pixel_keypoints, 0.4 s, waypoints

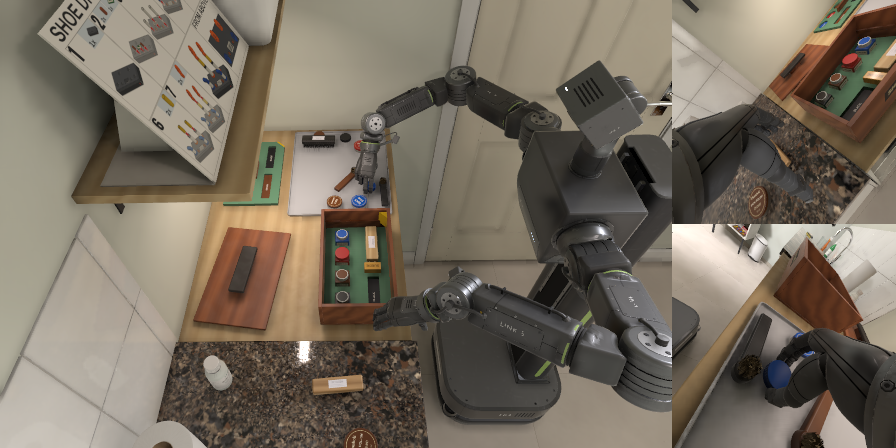R 110 -127 1475, 3 63 78, -23 76 -61, 37, tips 13 13 104, 20 62 106, 6 65 105, -8 34 56, -18 33 50. L 142 212 976, 4 63 78, 96 18 -19, 81, tips 13 10 103, 18 -89 104, 3 -90 105, -11 -90 102, -24 -88 86. Base. Camera 1088, -3 -63 -78

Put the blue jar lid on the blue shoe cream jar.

R534393490534429487532441494t501516497i499491498m499493498r500500497l500500498 L569602500 B500500500
